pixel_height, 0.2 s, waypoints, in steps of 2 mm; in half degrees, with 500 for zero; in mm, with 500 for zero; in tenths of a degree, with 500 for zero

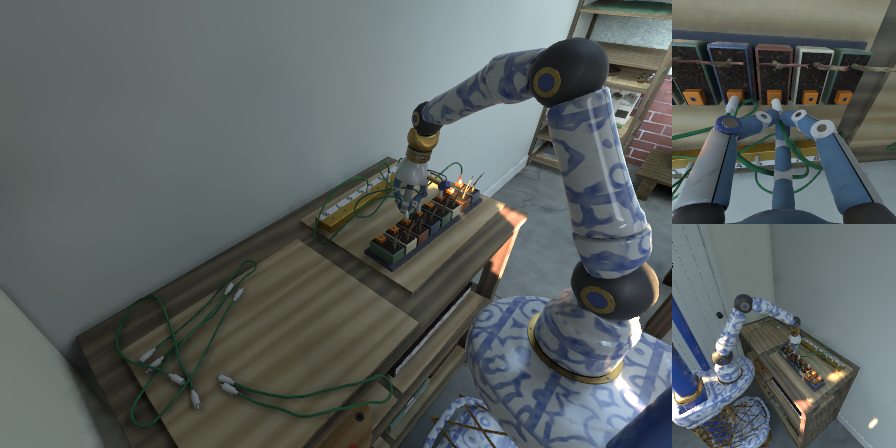R 166 583 792, -14 99 0, -95 -13 -27, 1, tips 0 -15 146, 6 2 148, -5 1 147. Base. Camera 1537, -2 63 78, 100 3 0

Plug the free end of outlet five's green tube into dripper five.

R402207475500500500504t500510495i482492489m516493489
